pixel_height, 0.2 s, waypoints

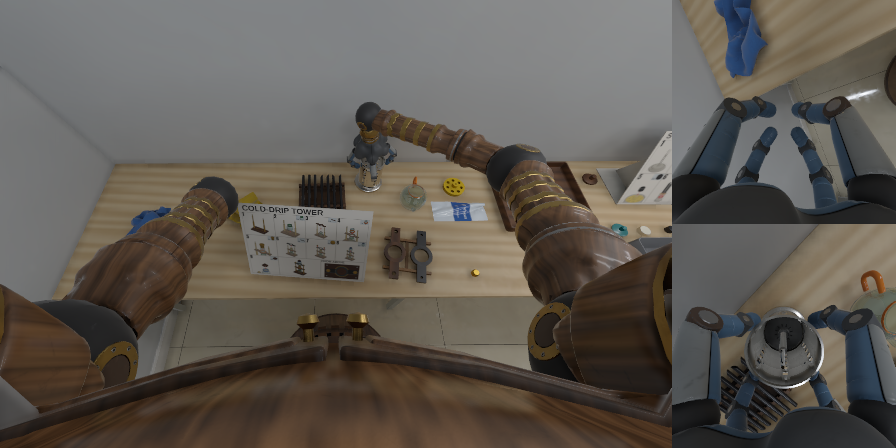R 146 824 688, 17 97 18, 6 17 -98, 95, tips 0 -57 178, 58 0 179, 0 58 178, -58 0 178. L -615 738 92, -32 87 36, 92 19 35, 38, tips 0 29 179, 29 0 179, 0 -29 179, -29 0 179. Base. Camera 950, 0 89 45, 100 0 0

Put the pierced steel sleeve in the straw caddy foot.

R371163124500500500485t500513497i479498495m500480494r520500495 L107315211t500500500i500500500m500500500r500500500 B500500500
